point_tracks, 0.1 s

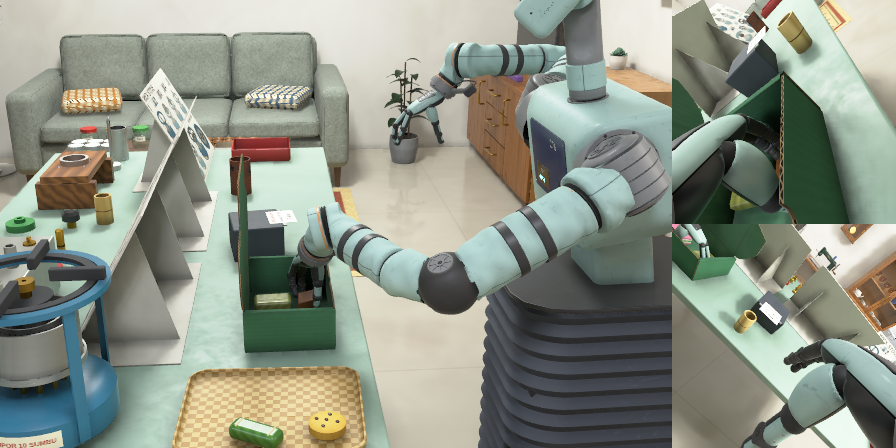R 188 -190 1815, 1 94 35, -100 3 -7, 81, tips 13 -10 103, 18 89 104, 3 90 105. L -53 138 1521, 0 93 36, 52 31 -80, 47, tips 13 -9 105, 17 -68 105, 3 -69 105. Base. Camera 1468, 0 -94 -35
0: (419.6, 86.5, 1.773)
1: (439.9, 138.7, 1.819)
2: (396.0, 139.8, 1.812)
3: (0.013, -0.010, 0.103)
4: (0.018, 0.089, 0.104)
5: (0.003, 0.090, 0.105)
10: (306.1, 236.8, 1.478)
11: (315.8, 302.1, 1.495)
12: (298.4, 288.9, 1.548)
13: (0.013, -0.009, 0.105)
14: (0.017, -0.068, 0.105)
15: (0.003, -0.069, 0.105)
base: (0.000, 0.000, 0.000)

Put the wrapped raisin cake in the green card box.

0: (419.6, 86.6, 1.773)
1: (439.9, 138.7, 1.819)
2: (396.0, 139.8, 1.812)
10: (305.6, 215.1, 1.462)
11: (315.8, 281.6, 1.477)
12: (297.4, 268.4, 1.533)
13: (0.013, -0.007, 0.105)
14: (0.017, -0.071, 0.105)
15: (0.004, -0.072, 0.105)
